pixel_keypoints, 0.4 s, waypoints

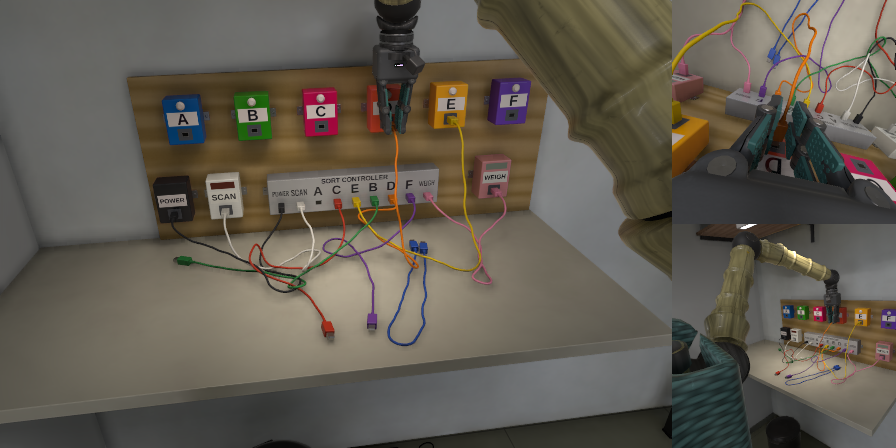R 116 -207 987, 2 87 49, -99 8 -10, 16. Base. Camera 527, -3 -90 -44

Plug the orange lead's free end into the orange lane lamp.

R559255502560345502551347504 B500500500
